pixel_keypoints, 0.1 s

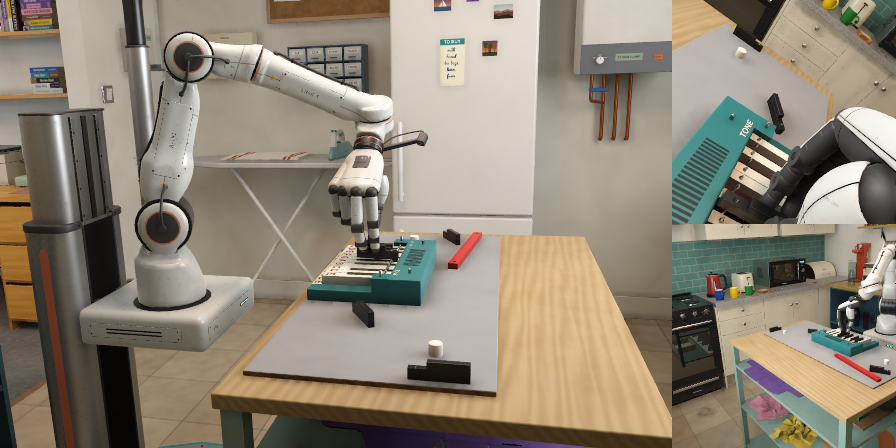R 73 36 1349, 4 98 19, -31 19 -93, 7, tips 21 52 177, 34 79 179, 9 81 178, -14 60 80, -31 60 73. Base. Camera 434, -3 -97 -22

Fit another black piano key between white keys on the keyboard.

R532445502535529500533532504t502511497i499493497m500494497r500500500l501500500 B500500500
